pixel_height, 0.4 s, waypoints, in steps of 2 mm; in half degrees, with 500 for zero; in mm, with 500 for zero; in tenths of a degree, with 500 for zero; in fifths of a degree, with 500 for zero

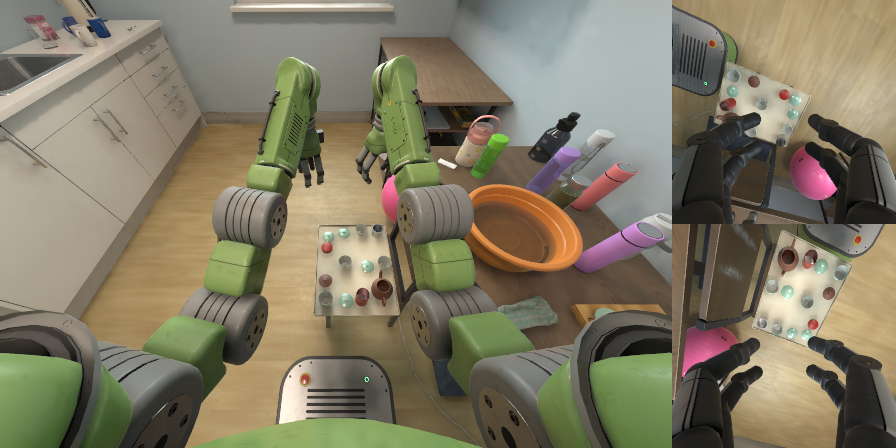R 124 455 531, 0 100 0, -92 0 -39, 53, tips 18 -34 147, 18 35 147, -18 34 147, -18 -34 147. L -79 456 523, 0 100 0, -36 0 93, 52, tips 18 34 147, 18 -34 147, -18 -34 147, -18 34 147. Base. Head 0 53. Camera 1378, 0 80 60, 100 0 0

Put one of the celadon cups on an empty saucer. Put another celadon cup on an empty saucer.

R380208394500513499499t500500500i500500500m500500500r500500500 L315222393500509500500t500499500i500500500m500500500r500500500 B500500500
